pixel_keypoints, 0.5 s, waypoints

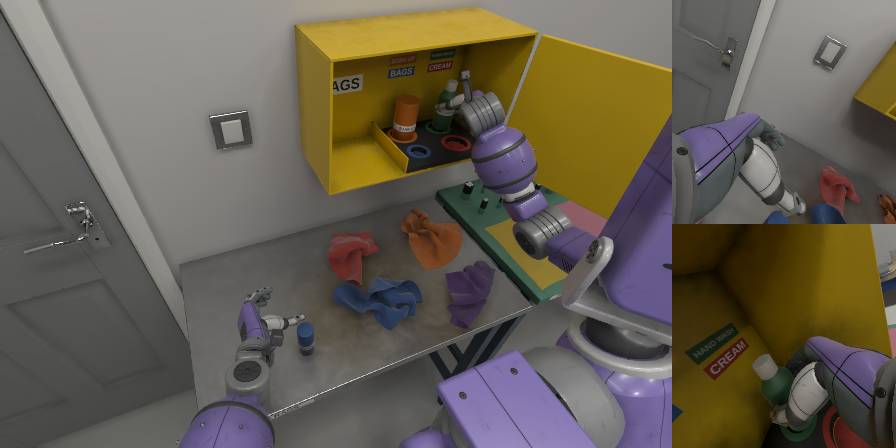R 292 -316 938, -48 -20 85, 84 -36 39, 41, tips 14 17 124, 20 72 125, 4 74 125, -13 72 122. L -112 170 752, 52 -12 85, 79 44 -42, 80, tips 15 1 125, 21 -94 125, 4 -94 125, -13 -95 122. Base. Camera 824, 2 -71 -70

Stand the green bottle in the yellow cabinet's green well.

R643315516600325517612319511t502527493i500486497m500492498r500496499 L404649500465639498429599501t500500500m500500500r500500500 B499500500
